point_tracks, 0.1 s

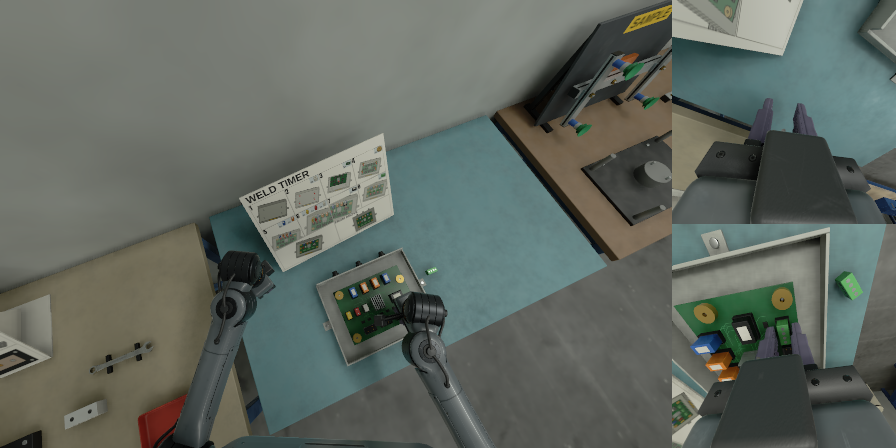R 190 261 775, 0 36 93, 39 86 -33, 23. L -203 169 768, 0 36 93, 65 71 -27, 32. Base. Camera 1714, 0 -36 -93
0: (412.2, 311.3, 0.663)
1: (397.6, 306.6, 0.782)
2: (404.7, 321.0, 0.768)
10: (251.7, 274.5, 0.656)
11: (269.0, 289.3, 0.761)
12: (258.5, 275.4, 0.775)
base: (0.000, 0.000, 0.000)

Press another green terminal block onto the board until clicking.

0: (414.5, 311.4, 0.651)
1: (398.8, 306.0, 0.771)
2: (407.0, 321.9, 0.755)
